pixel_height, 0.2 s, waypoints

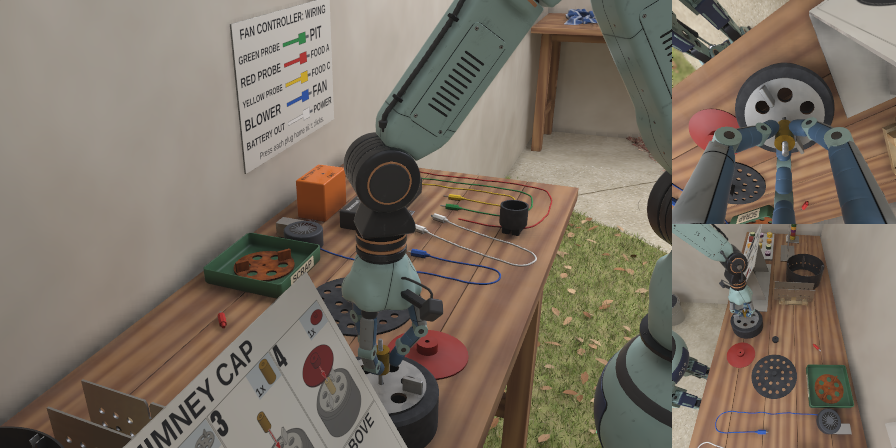R 40 517 704, 0 100 0, -100 0 -8, 15, tips 0 -15 146, 13 8 146, -14 8 146. Base. Camera 618, -2 42 91, 100 4 0

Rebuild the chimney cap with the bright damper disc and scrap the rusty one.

R381366085500500500485t500513494i481491489m519489488
